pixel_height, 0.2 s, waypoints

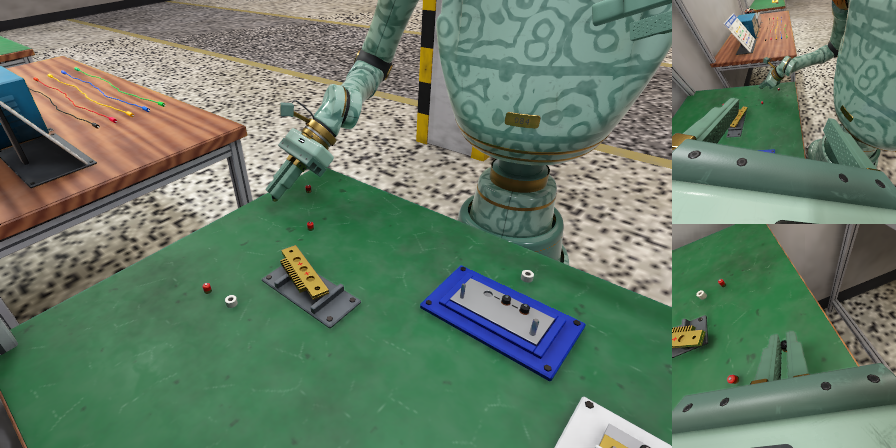R -146 435 740, -66 60 -45, -57 0 82, 9. L 309 115 516, -68 40 62, 73 30 61, 110. Camera 489, -4 58 82, 100 6 0

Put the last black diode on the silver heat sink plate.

R290190067500490500491 L625020375
